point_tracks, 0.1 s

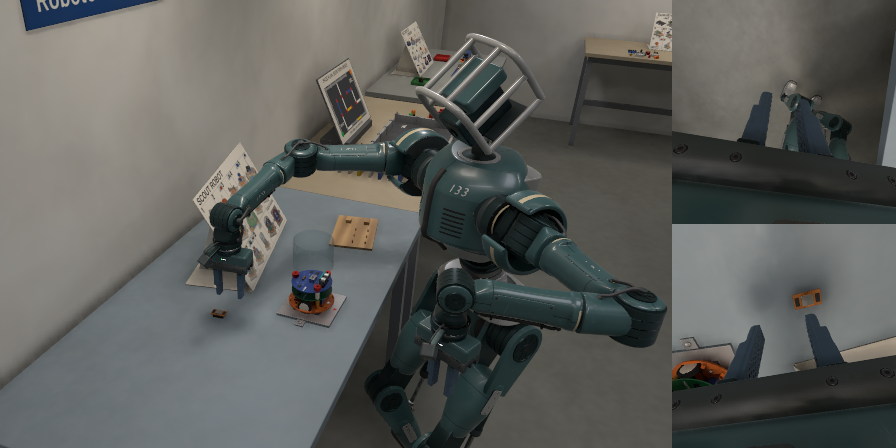R -264 167 1533, -4 88 48, -96 -16 22, 46. L 195 296 1141, -3 88 48, -69 -37 63, 27. Base. Camera 1819, 4 -88 -48
0: (227.0, 248.8, 1.476)
1: (241.6, 292.5, 1.526)
2: (217.1, 287.6, 1.541)
10: (447.8, 330.9, 1.084)
11: (430.1, 375.8, 1.156)
12: (450.1, 389.2, 1.127)
base: (0.000, 0.000, 0.000)

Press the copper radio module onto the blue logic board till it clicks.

0: (215.1, 250.5, 1.484)
1: (229.8, 293.8, 1.535)
2: (205.4, 288.9, 1.549)
10: (447.8, 330.9, 1.085)
11: (430.1, 375.7, 1.156)
12: (450.1, 389.1, 1.127)
